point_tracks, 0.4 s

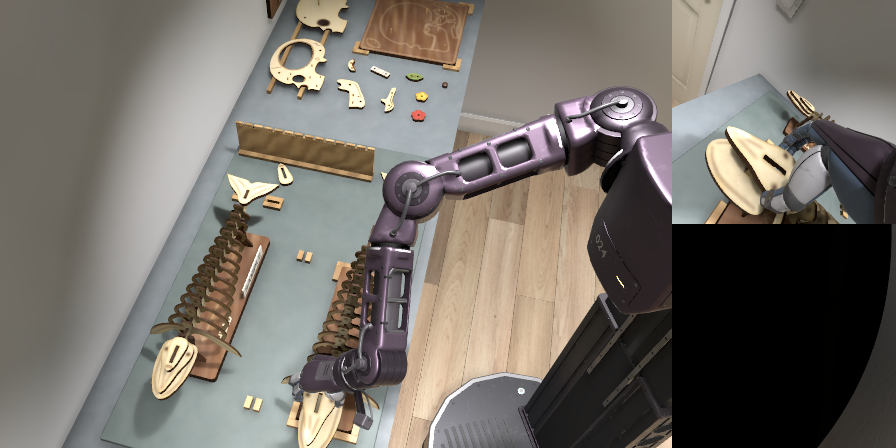R -29 301 1132, 0 58 81, -97 -21 15, 52, tips 12 7 104, 20 71 105, 5 73 105, -9 35 47, -18 35 43. Base. Camera 1289, 0 -58 -81
0: (316.5, 369.7, 1.034)
1: (338.6, 402.5, 1.126)
2: (298.4, 392.0, 1.137)
3: (0.012, 0.007, 0.104)
4: (0.020, 0.071, 0.105)
5: (0.005, 0.073, 0.105)
6: (-0.009, 0.035, 0.047)
7: (-0.018, 0.035, 0.043)
base: (0.000, 0.000, 0.000)

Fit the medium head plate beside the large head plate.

0: (316.9, 371.7, 1.043)
1: (334.4, 403.2, 1.136)
2: (302.7, 395.0, 1.145)
3: (0.014, 0.027, 0.102)
4: (0.019, 0.058, 0.104)
5: (0.005, 0.065, 0.104)
